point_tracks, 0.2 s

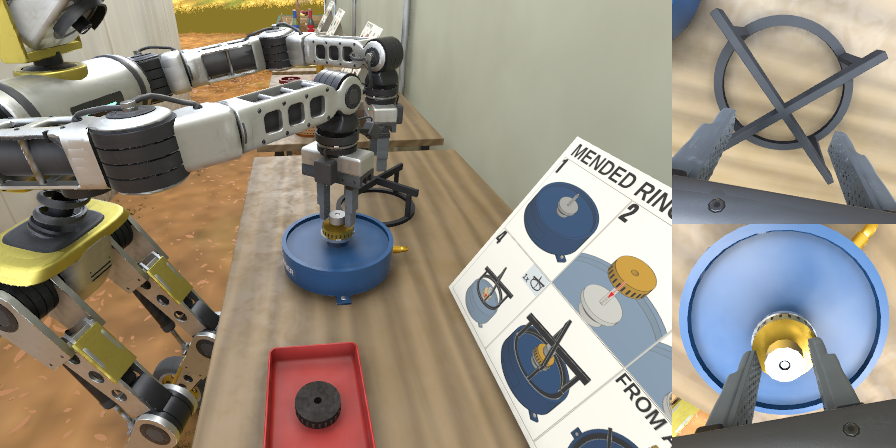R 3 -15 713, 1 86 51, 85 26 -46, 41. L 90 -144 888, 0 86 51, -9 -51 85, 78. Base. Camera 458, -1 -86 -51
0: (336.1, 148.7, 0.652)
1: (321.9, 210.0, 0.727)
2: (351.6, 218.8, 0.699)
10: (379.5, 100.6, 0.826)
11: (372.8, 148.4, 0.930)
12: (380.9, 165.3, 0.846)
base: (0.000, 0.000, 0.000)

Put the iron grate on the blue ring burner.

0: (336.0, 148.7, 0.651)
1: (319.2, 213.9, 0.714)
2: (354.0, 214.8, 0.710)
